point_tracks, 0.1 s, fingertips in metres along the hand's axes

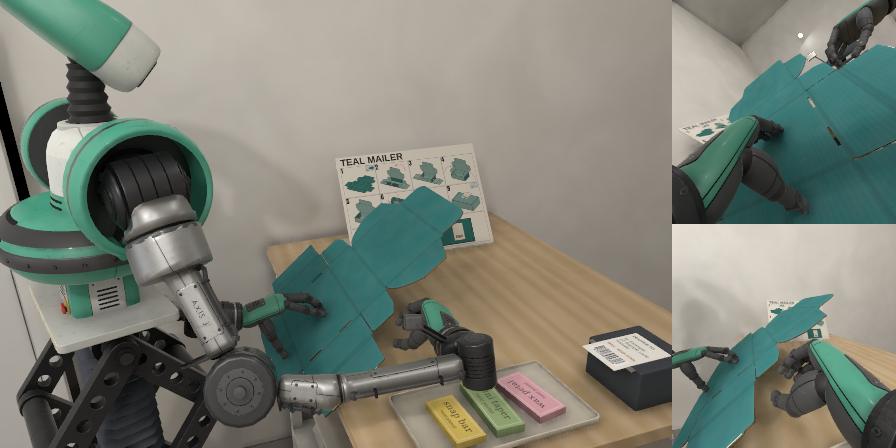R 117 194 981, -51 43 74, 27 -74 62, 26, tips 15 26 124, 21 68 126, 4 68 125, -13 68 122, -28 70 109. L -71 230 1162, 69 60 41, -66 75 0, 96, tips 15 14 122, 21 -105 124, 4 -107 125, -13 -107 121, -28 -103 103. Base. Camera 624, -5 -94 -35
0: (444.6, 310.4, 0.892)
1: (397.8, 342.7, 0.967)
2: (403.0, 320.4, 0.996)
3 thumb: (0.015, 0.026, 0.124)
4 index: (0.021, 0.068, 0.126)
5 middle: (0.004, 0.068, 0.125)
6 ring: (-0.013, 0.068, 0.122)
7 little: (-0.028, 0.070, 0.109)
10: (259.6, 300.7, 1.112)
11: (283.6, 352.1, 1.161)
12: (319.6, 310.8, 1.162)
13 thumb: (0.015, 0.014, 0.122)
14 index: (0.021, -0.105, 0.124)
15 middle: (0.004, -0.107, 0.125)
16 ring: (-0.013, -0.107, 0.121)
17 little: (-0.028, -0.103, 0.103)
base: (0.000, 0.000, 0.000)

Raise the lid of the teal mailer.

0: (447.6, 303.0, 0.940)
1: (393.4, 326.2, 1.010)
2: (398.2, 304.5, 1.036)
5 middle: (0.004, 0.067, 0.125)
10: (258.3, 304.6, 1.115)
11: (287.5, 352.4, 1.165)
12: (318.6, 311.4, 1.162)
13 thumb: (0.015, 0.009, 0.124)
14 index: (0.021, -0.106, 0.125)
16 ring: (-0.012, -0.106, 0.121)
17 little: (-0.028, -0.105, 0.102)
